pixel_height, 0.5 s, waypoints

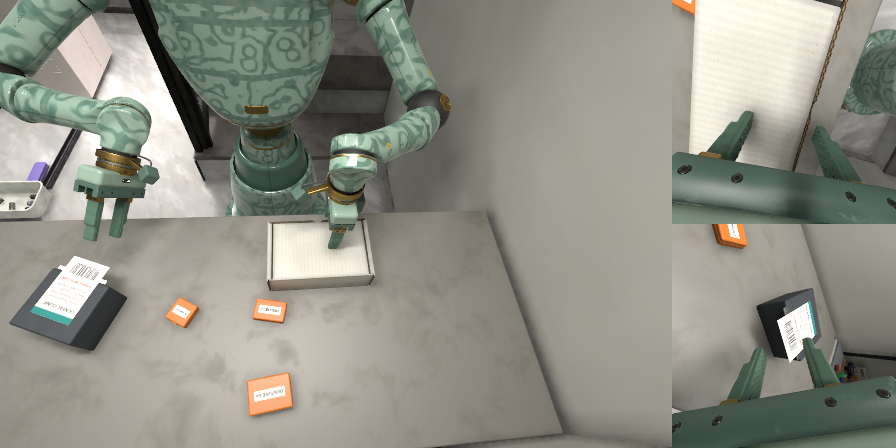R -395 569 282, -22 58 -78, -20 -81 -55, 44. L 39 610 333, -11 99 -10, -10 9 99, 72. Base. Camera 685, 7 87 49, 100 -8 0

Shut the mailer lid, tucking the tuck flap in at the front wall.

R099229115500499504500 L330228069501500500499 B500500500
